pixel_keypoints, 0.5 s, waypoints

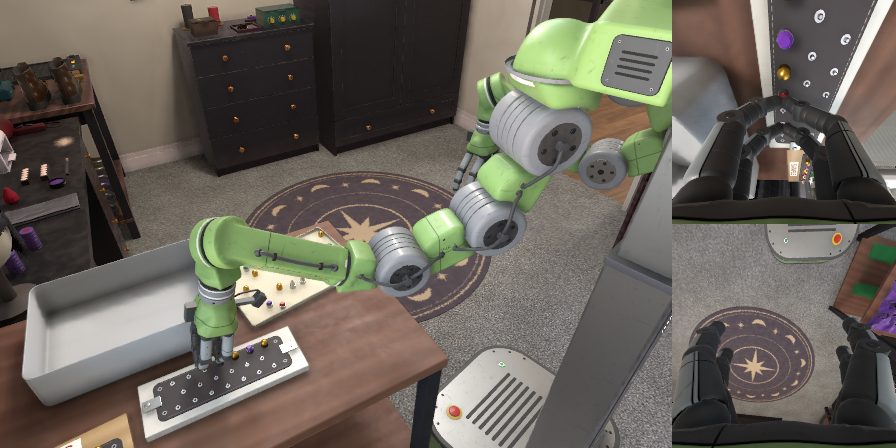R 400 -126 1235, 3 81 59, -76 40 -51, 126, tips 18 -74 147, 18 74 147, -18 74 147, -18 -74 147. L -230 244 795, -21 85 47, 46 52 -73, 0, tips 18 4 146, 18 -9 147, -18 -6 146, -18 5 147. Base. Camera 705, -4 -81 -59

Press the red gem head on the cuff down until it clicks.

R645374499653419499622446499 L379624504376706502373691507t501501498i500506496m500503496r500498496 B500500500
